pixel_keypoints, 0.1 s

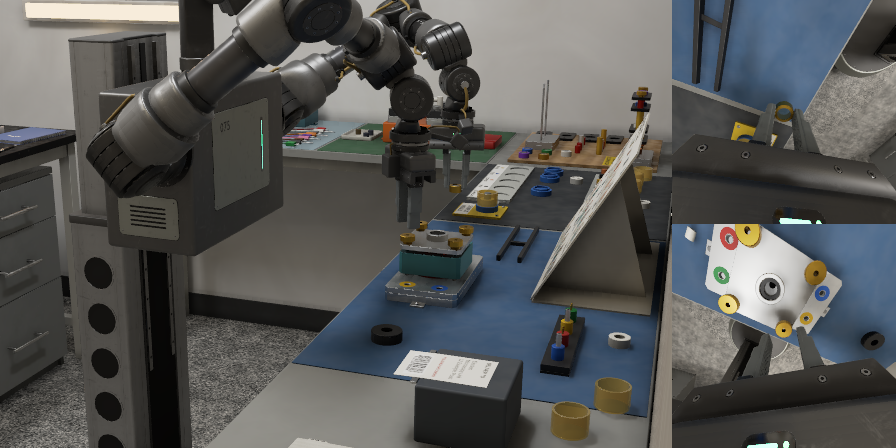R 124 -10 1627, 0 96 27, 34 26 -90, 35. L 250 -87 1974, 0 96 28, -98 -5 17, 25. Base. Camera 566, 0 -96 -28

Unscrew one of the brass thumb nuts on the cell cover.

R572391501564487501577499501 L620351500608436500627437500 B500500500
